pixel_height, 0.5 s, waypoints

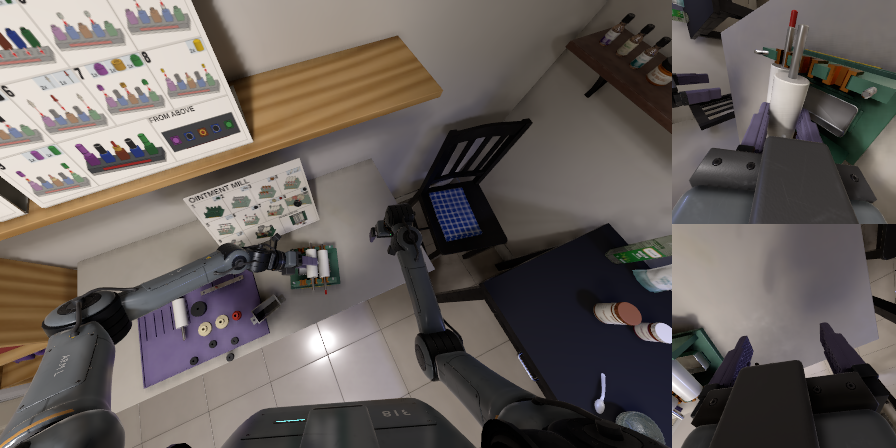R 189 823 265, 0 100 0, 100 0 6, 94. L -96 831 167, 72 69 8, -69 72 -7, 39. Base. Camera 939, 0 93 36, 100 0 0

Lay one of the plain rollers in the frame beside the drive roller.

R384236117 L310263089500500500461 B500500500
